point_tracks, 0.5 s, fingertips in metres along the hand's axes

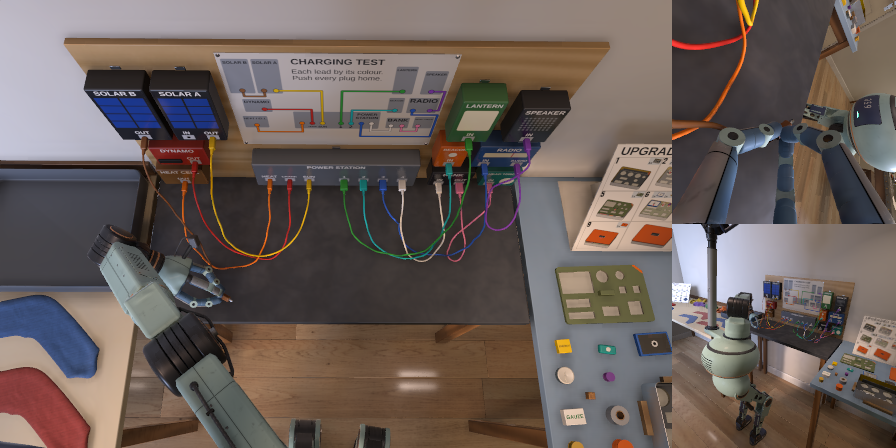R -273 162 1094, 76 45 46, 0 72 -69, 2, tips 0 -11 145, 3 2 142, -9 8 146. Base. Camera 1877, 1 -35 -94
0: (169.9, 271.7, 1.039)
1: (218.5, 288.8, 1.102)
2: (216.8, 296.5, 1.087)
3 thumb: (0.000, -0.011, 0.145)
4 index: (0.003, 0.002, 0.142)
5 middle: (-0.009, 0.008, 0.146)
base: (0.000, 0.000, 0.000)

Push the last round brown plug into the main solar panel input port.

0: (175.5, 264.3, 1.036)
1: (223.9, 282.0, 1.098)
2: (222.4, 289.0, 1.085)
3 thumb: (0.000, -0.009, 0.144)
4 index: (0.007, 0.004, 0.144)
5 middle: (-0.006, 0.004, 0.144)
